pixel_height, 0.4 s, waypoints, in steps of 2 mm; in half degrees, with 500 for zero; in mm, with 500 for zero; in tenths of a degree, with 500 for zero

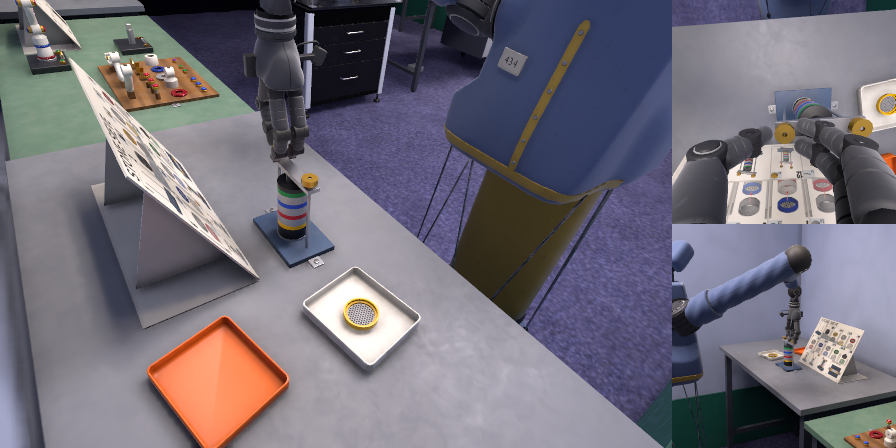R -73 345 617, 1 100 1, 46 0 -89, 30, tips 0 -27 177, 15 25 178, -15 25 178. Base. Camera 1347, 5 65 76, 100 -8 0

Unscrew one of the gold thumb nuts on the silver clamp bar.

R278143500500580501492t500505500i500496500m500495500 B500500500
